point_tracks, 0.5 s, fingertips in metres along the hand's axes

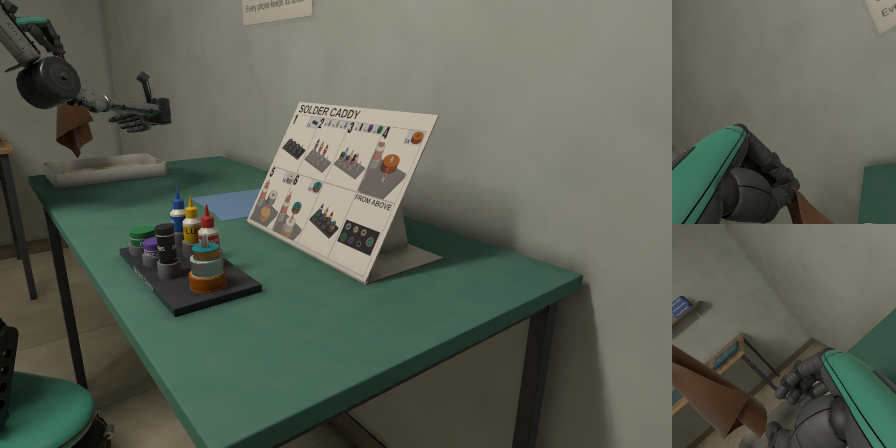R -674 -322 1468, -97 21 15, 8 -32 94, 26, tips 15 29 123, 21 69 125, 4 71 125, -13 73 122, -28 75 109. L -838 -524 1451, 38 63 68, -27 78 -57, 0, tips 11 -43 124, 21 -49 125, 4 -50 127, -12 -47 122, -28 -49 109. Base. Camera 334, 0 -95 -30
0: (150.7, 108.3, 1.450)
1: (111.4, 118.9, 1.446)
2: (119.0, 117.2, 1.490)
3 thumb: (0.015, 0.029, 0.123)
4 index: (0.021, 0.069, 0.125)
5 middle: (0.004, 0.071, 0.125)
6 ring: (-0.013, 0.073, 0.122)
7 little: (-0.028, 0.075, 0.109)
10: (26.1, 13.3, 1.369)
11: (56.5, 51.8, 1.445)
12: (60.4, 48.0, 1.456)
13 thumb: (0.011, -0.043, 0.124)
14 index: (0.021, -0.049, 0.125)
15 middle: (0.004, -0.050, 0.127)
16 ring: (-0.012, -0.047, 0.122)
17 little: (-0.028, -0.049, 0.109)
base: (0.000, 0.000, 0.000)

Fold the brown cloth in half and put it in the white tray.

0: (144.5, 101.1, 1.494)
1: (104.3, 113.3, 1.462)
2: (109.6, 111.5, 1.514)
3 thumb: (0.015, 0.022, 0.124)
4 index: (0.021, 0.072, 0.125)
5 middle: (0.004, 0.073, 0.125)
10: (26.1, 12.9, 1.379)
11: (57.4, 51.1, 1.445)
12: (62.1, 47.3, 1.455)
13 thumb: (0.019, -0.076, 0.106)
14 index: (0.019, -0.029, 0.115)
15 middle: (0.005, -0.037, 0.119)
17 little: (-0.028, -0.050, 0.109)
